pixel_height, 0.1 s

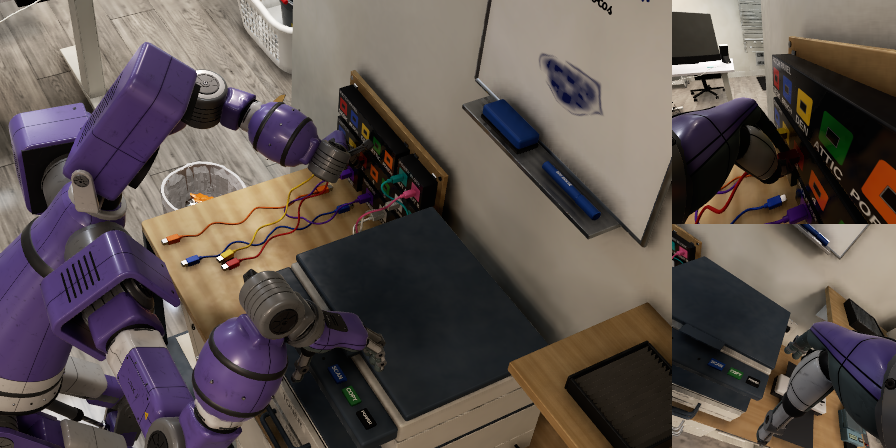R 52 1216 917, 0 100 0, 92 0 38, 96, tips 15 -12 123, 21 106 124, 4 106 125, -13 107 122. L 110 1508 1700, 49 81 32, 41 11 -91, 1, tips 14 -36 124, 15 -61 125, 7 -45 62, -10 -44 55. Base. Camera 1675, 3 71 70, 100 -4 0

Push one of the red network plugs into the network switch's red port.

R335363459500500500500 L358159168500501499499t506468484i508535481m500500500r500500500 B500500500
